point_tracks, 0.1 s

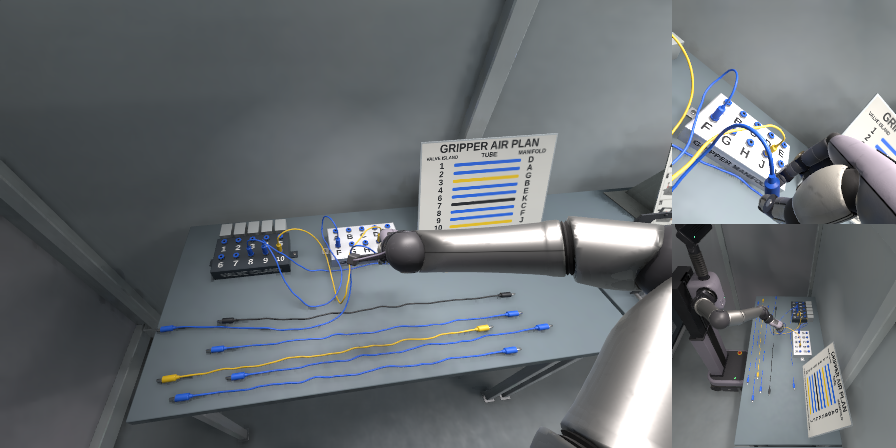R 106 77 640, -6 62 78, 14 -77 62, 2, tips 13 29 104, 13 52 106, 6 37 55, -8 36 49. Base. Camera 677, 0 -69 -72
0: (391.7, 224.5, 0.546)
1: (380.1, 259.9, 0.633)
2: (380.4, 251.9, 0.646)
3: (0.013, 0.029, 0.104)
4: (0.013, 0.052, 0.106)
5: (0.006, 0.037, 0.055)
6: (-0.008, 0.036, 0.049)
base: (0.000, 0.000, 0.000)

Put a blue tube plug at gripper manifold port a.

0: (392.8, 224.7, 0.545)
1: (380.9, 259.8, 0.632)
2: (381.3, 252.5, 0.645)
3: (0.014, 0.035, 0.103)
4: (0.014, 0.045, 0.104)
base: (0.020, 0.005, 0.000)
